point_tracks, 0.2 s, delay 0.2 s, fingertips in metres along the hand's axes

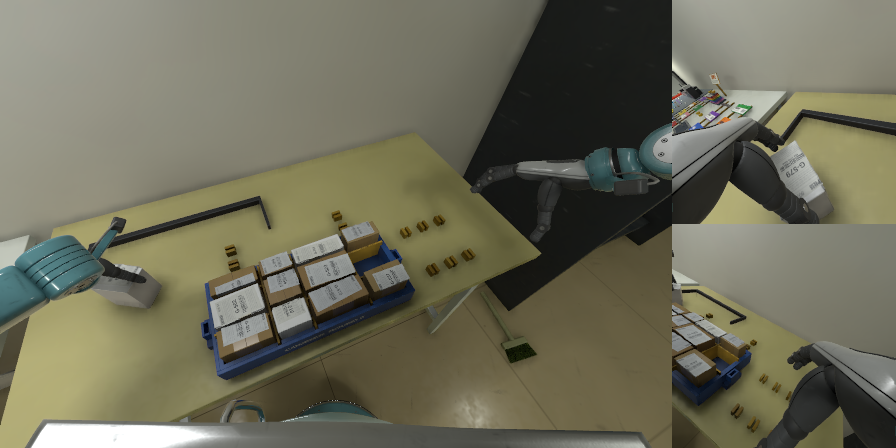R 318 -23 518, -33 72 62, -49 -69 54, 96, tips 16 -21 118, 21 115 119, 4 116 120. L -466 111 572, 7 38 92, 99 8 -10, 96, tips 15 10 124, 21 -103 125, 4 -104 125. Base. Head 1 52. Camera 611, 0 -62 -79
0: (553.9, 156.2, 0.444)
1: (528.6, 232.4, 0.487)
2: (478.5, 191.8, 0.549)
3 thumb: (0.016, -0.021, 0.118)
4 index: (0.021, 0.115, 0.119)
5 middle: (0.004, 0.116, 0.120)
10: (55.4, 261.7, 0.461)
11: (138.6, 278.6, 0.566)
12: (88.5, 273.0, 0.578)
13 thumb: (0.015, 0.010, 0.124)
14 index: (0.021, -0.103, 0.125)
15 middle: (0.004, -0.104, 0.125)
base: (0.000, 0.000, 0.000)
head: (0.017, 0.906)

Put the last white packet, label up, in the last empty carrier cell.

0: (554.0, 156.2, 0.444)
1: (528.7, 232.4, 0.487)
2: (478.6, 191.8, 0.549)
3 thumb: (0.015, -0.022, 0.118)
10: (56.9, 262.7, 0.464)
11: (137.5, 279.0, 0.569)
12: (91.7, 273.9, 0.580)
13 thumb: (0.015, 0.003, 0.125)
14 index: (0.021, -0.100, 0.126)
15 middle: (0.004, -0.100, 0.126)
head: (0.015, 0.907)
